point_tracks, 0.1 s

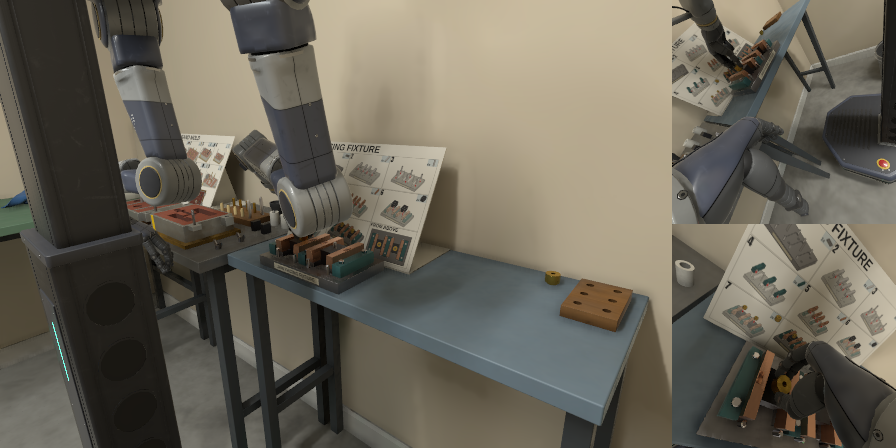R -82 18 980, 4 95 30, 78 -21 58, 17, tips 10 31 123, 24 62 125, 6 64 125, -10 42 56, -22 42 52. L -464 106 962, 4 95 30, -100 4 1, 96, tips 15 12 123, 21 -106 124, 4 -106 125, -13 -107 122, -28 -104 102. Base. Camera 1203, -4 -95 -30
0: (297.7, 181.9, 0.945)
1: (294.5, 232.4, 0.969)
2: (307.4, 228.9, 0.991)
3: (0.010, 0.031, 0.123)
4: (0.024, 0.062, 0.125)
5: (0.006, 0.064, 0.125)
6: (-0.010, 0.042, 0.056)
7: (-0.022, 0.042, 0.052)
10: (129.9, 219.3, 0.926)
11: (115.4, 268.6, 0.962)
12: (164.0, 266.5, 0.961)
13: (0.015, 0.012, 0.123)
14: (0.021, -0.106, 0.124)
15: (0.004, -0.106, 0.125)
16: (-0.013, -0.107, 0.122)
17: (-0.028, -0.104, 0.102)
base: (0.000, 0.000, 0.000)

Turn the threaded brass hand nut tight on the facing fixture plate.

0: (298.4, 181.5, 0.944)
1: (297.4, 231.2, 0.975)
2: (306.0, 229.5, 0.985)
3: (0.022, 0.061, 0.111)
4: (0.021, 0.050, 0.120)
5: (0.006, 0.049, 0.119)
6: (-0.010, 0.041, 0.057)
7: (-0.021, 0.041, 0.052)
10: (130.1, 219.3, 0.926)
11: (115.6, 268.6, 0.962)
12: (164.2, 266.6, 0.961)
